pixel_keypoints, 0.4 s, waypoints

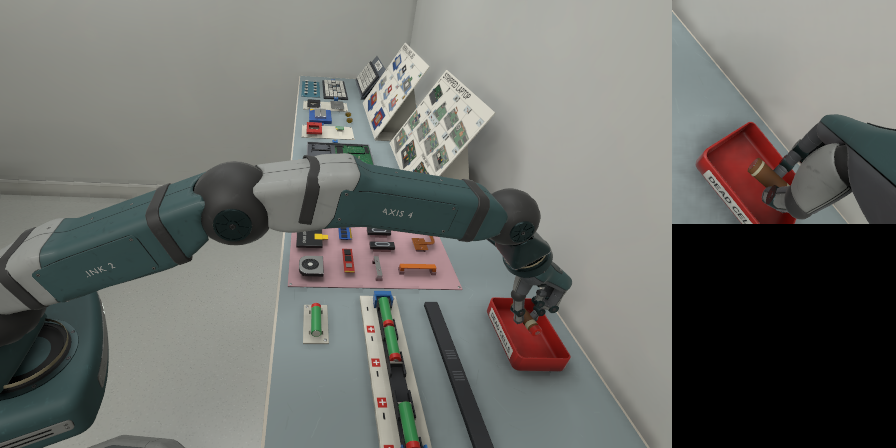R 326 154 688, -7 85 51, 98 -4 20, 6, tips 15 30 124, 16 58 126, 7 45 63. Base. Camera 555, 7 -83 -55

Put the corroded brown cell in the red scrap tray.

R719548508690635508699633506t501513496i502486495m500500500
